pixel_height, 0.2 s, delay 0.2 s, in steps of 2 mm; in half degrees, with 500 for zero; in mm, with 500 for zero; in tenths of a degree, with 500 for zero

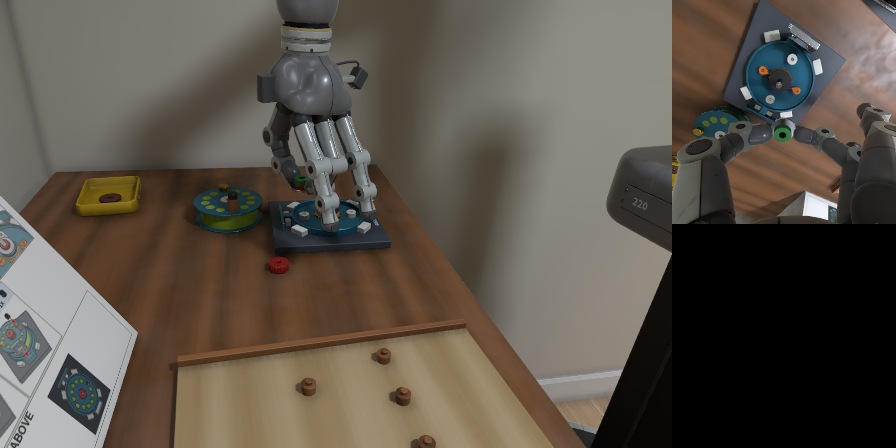R -34 257 613, -1 100 0, 62 1 -79, 25, tips 0 -26 158, 30 102 173, 0 22 160, -30 103 172. Base. Camera 1143, 2 46 89, 100 -5 0

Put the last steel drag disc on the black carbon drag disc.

R329168449500503499485t500504499i500498501m500495498r500497501 B500500500
